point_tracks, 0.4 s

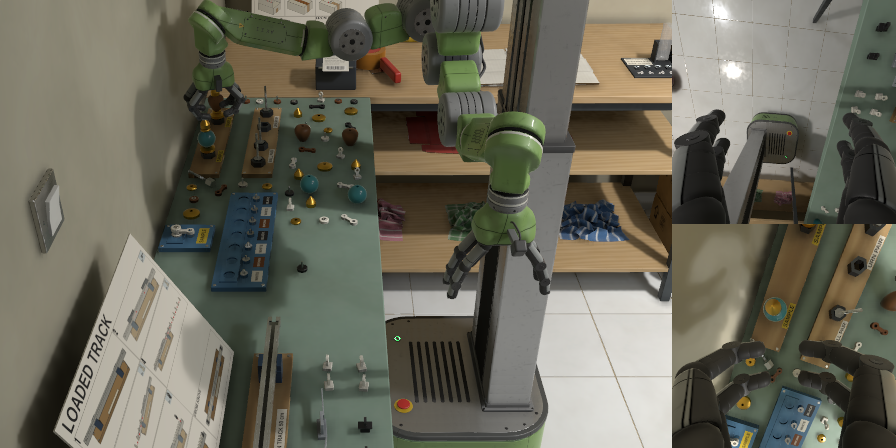R -287 -261 1942, -6 70 71, 93 -21 29, 32, tips 19 -26 130, 18 23 130, -18 23 130, -18 -22 130. L 257 93 1309, 0 83 56, -100 4 -5, 126, tips 18 74 147, 18 -74 147, -18 -74 147, -18 74 147. Base. Camera 1016, -1 -83 -56
0: (212.1, 71.3, 1.857)
1: (203.5, 115.2, 1.935)
2: (224.9, 111.4, 1.950)
3: (0.019, -0.026, 0.130)
4: (0.018, 0.023, 0.130)
5: (-0.018, 0.023, 0.130)
6: (-0.018, -0.022, 0.130)
10: (503.6, 218.9, 1.242)
11: (450.1, 283.3, 1.305)
12: (540.1, 279.4, 1.313)
13: (0.018, 0.074, 0.147)
14: (0.018, -0.074, 0.147)
15: (-0.018, -0.074, 0.147)
16: (-0.018, 0.074, 0.147)
base: (0.000, 0.000, 0.000)

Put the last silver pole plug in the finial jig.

0: (209.5, 78.5, 1.825)
1: (197.6, 123.4, 1.897)
2: (217.4, 117.1, 1.923)
3: (0.019, -0.025, 0.130)
4: (0.018, 0.025, 0.131)
5: (-0.018, 0.024, 0.130)
6: (-0.018, -0.024, 0.130)
10: (503.5, 218.8, 1.243)
11: (450.0, 283.3, 1.305)
12: (540.1, 279.4, 1.313)
